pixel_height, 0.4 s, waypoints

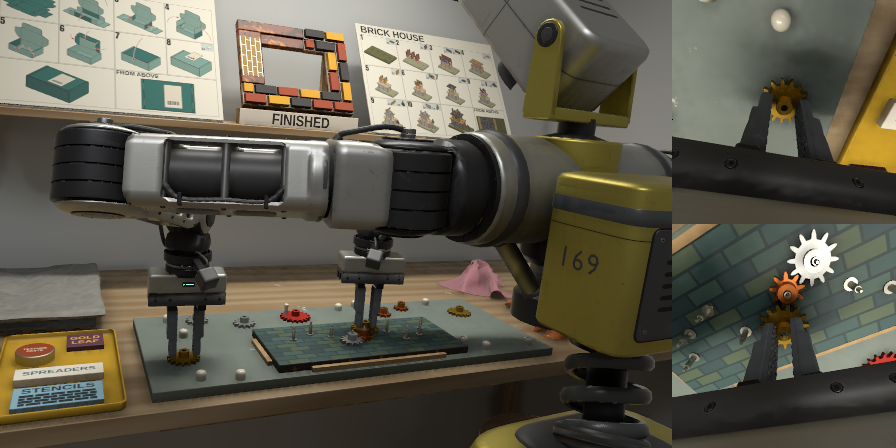R 84 352 981, 0 100 0, -98 0 -20, 14. L -201 366 834, 0 100 0, -95 0 -33, 24. Base. Camera 404, 2 18 98, 100 -9 0

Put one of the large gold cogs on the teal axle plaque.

R365319053500501500510 L184346037500500500476 B500500500
